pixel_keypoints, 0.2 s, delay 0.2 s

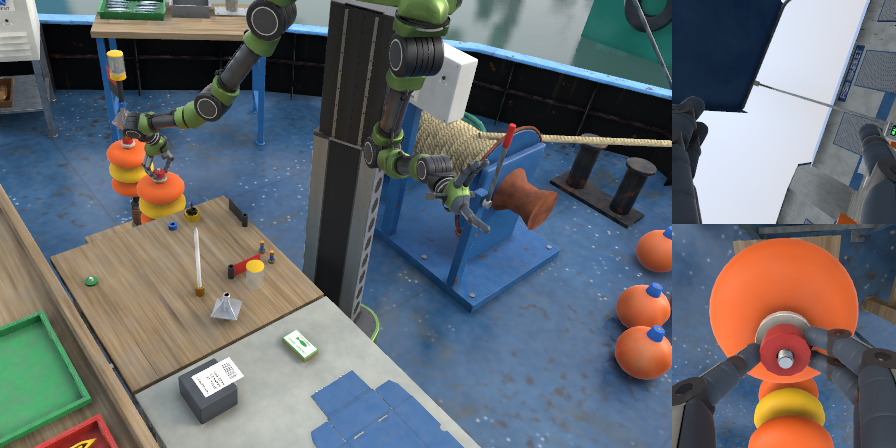R -681 -202 2228, -11 77 63, -74 36 -57, 34, tips 0 -26 145, 12 25 146, -12 25 146. L 334 -63 1324, 30 5 -95, 10 99 9, 126, tips 0 75 145, 12 -74 147, -12 -74 147. Base. Camera 2178, 10 -77 -63

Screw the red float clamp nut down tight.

R321381500332417500315423500t500497500i500504500m500504500 L618457500646504500642410500 B500500500
